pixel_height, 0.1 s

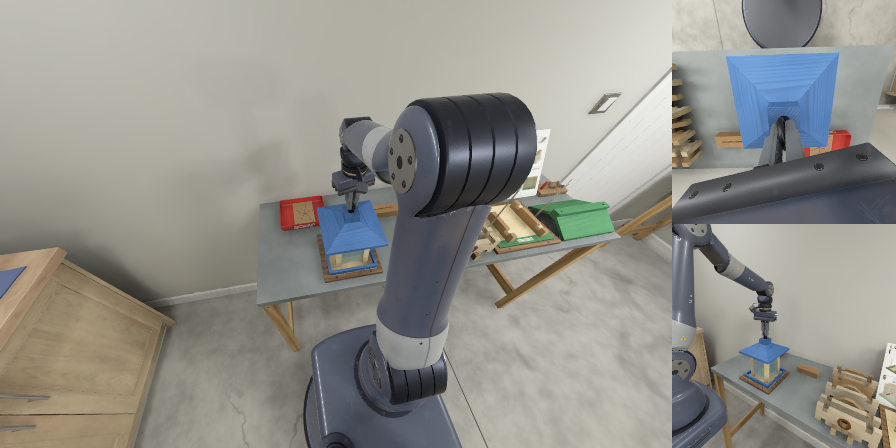R 48 481 482, 0 100 0, -90 0 -44, 8. Base. Head -12 50. Camera 756, 0 77 64, 100 0 0

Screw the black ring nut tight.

R351203274500502500492 B500500500 E500500
